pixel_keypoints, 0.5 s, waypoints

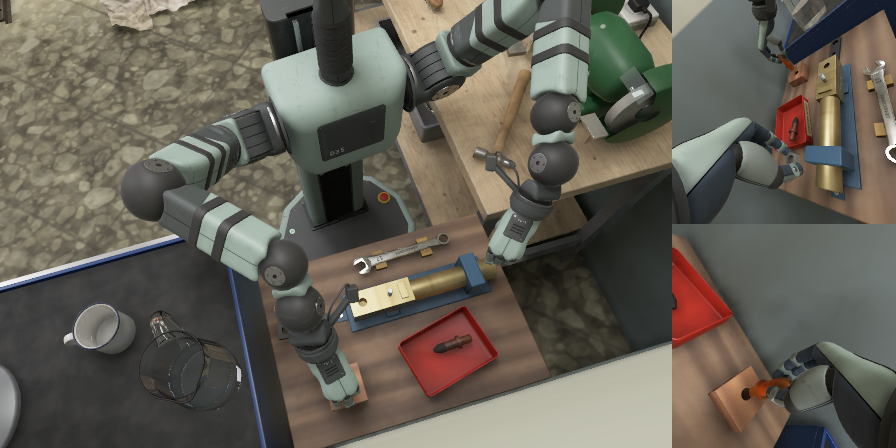R 13 265 784, 5 42 91, 46 79 -39, 10, tips 13 29 104, 18 50 105, 4 52 105, -10 47 102. L 282 53 834, 6 40 91, 47 -82 33, 5, tips 13 -27 105, 13 -51 105, 6 -38 52, -8 -36 47. Base. Camera 937, -6 -41 -91

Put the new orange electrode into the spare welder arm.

R515631498514649496519665501t500512496i500494498m500494498r500500500 L673503500657536499653549501t501489497i502512496m500500500r500500500 B500500500
